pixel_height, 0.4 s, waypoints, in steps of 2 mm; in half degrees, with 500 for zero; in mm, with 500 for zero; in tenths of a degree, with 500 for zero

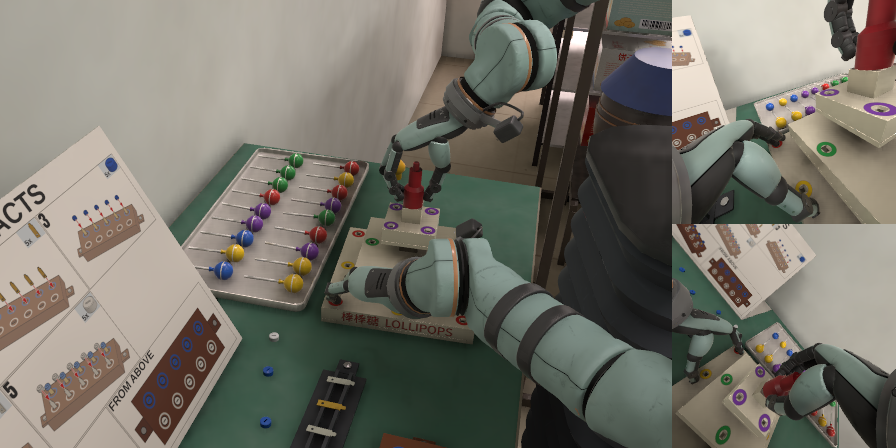R 108 449 781, 1 100 0, -98 1 18, 21, tips 13 24 104, 20 58 105, 6 57 104. L 62 564 705, 12 84 53, 96 3 -28, 81, tips 14 7 103, 20 -88 105, 5 -90 105. Base. Camera 1398, 1 54 84, 100 -2 0

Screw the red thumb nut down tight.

R414191474499398500503t500499500i500501500m500502500 L375304415500500501500t493498499i500500500m499503500 B500500500
